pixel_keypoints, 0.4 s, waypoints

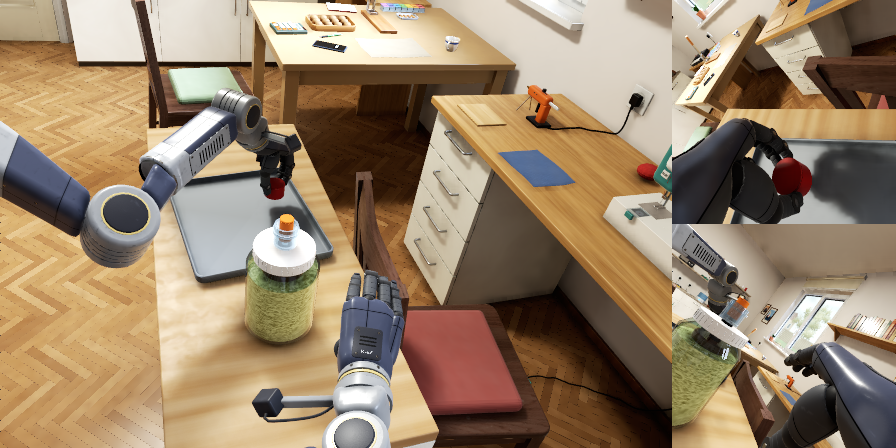R 25 135 740, 0 9 100, 16 -98 9, 96, tips 15 -12 123, 21 106 124, 4 106 125, -13 107 122, -28 104 102. L -128 -85 1117, -12 77 62, -48 50 -72, 35, tips 15 -21 124, 24 -71 125, 6 -71 125, -10 -40 61, -21 -40 55. Base. Camera 1581, 12 -78 -62

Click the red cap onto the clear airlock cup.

L444332413434421424448410414t503472492i498514497m500513496r500499496l500499497
